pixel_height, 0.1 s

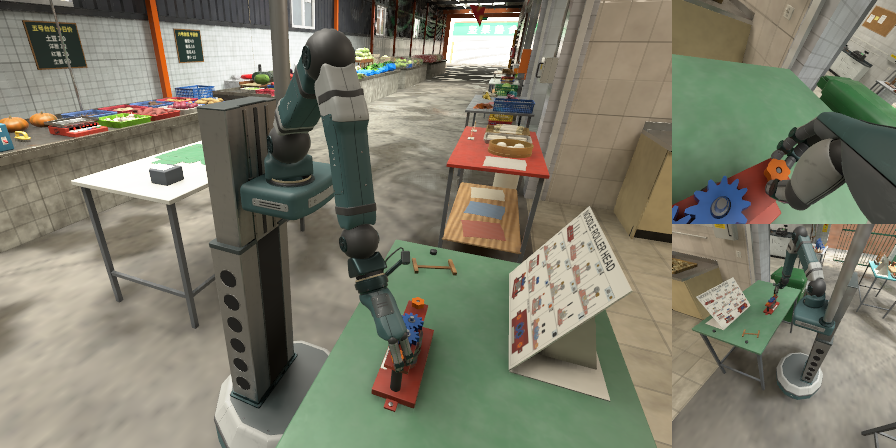R 128 545 537, 23 97 4, 14 1 -99, 22, tips 13 28 124, 25 64 125, 6 65 125. Base. Camera 652, 0 44 90, 100 -1 0

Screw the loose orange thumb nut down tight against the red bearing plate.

R398354107500503498485t504520494i497489496m500489496 B500500500
